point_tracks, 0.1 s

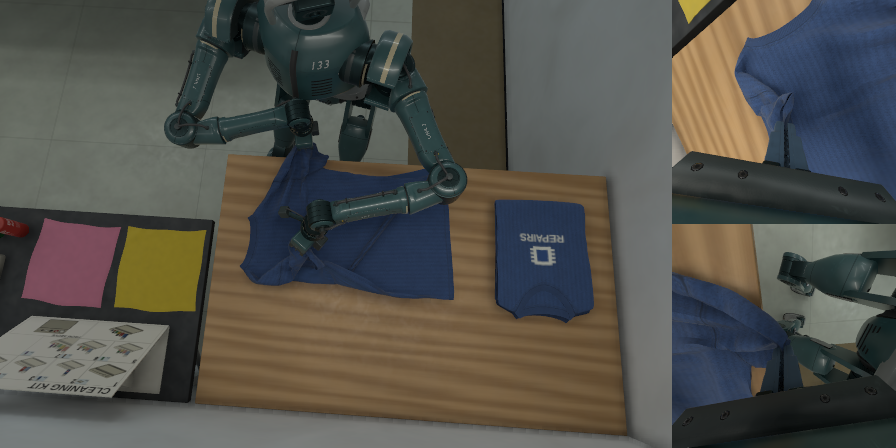R -92 -259 1253, 3 14 99, -11 -98 14, 3. L -91 64 1129, -26 40 88, 60 -64 47, 3. Base. Camera 2018, -1 -22 -98
0: (301.1, 125.5, 1.134)
1: (305.9, 143.5, 1.252)
2: (305.2, 136.6, 1.255)
10: (311.6, 229.1, 1.024)
11: (305.1, 242.9, 1.134)
12: (299.9, 248.4, 1.123)
base: (0.000, 0.000, 0.000)

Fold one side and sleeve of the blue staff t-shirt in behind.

0: (301.0, 125.5, 1.134)
1: (305.9, 143.2, 1.252)
2: (305.3, 136.9, 1.255)
10: (308.5, 236.2, 1.002)
11: (302.9, 250.0, 1.112)
12: (299.0, 255.7, 1.103)
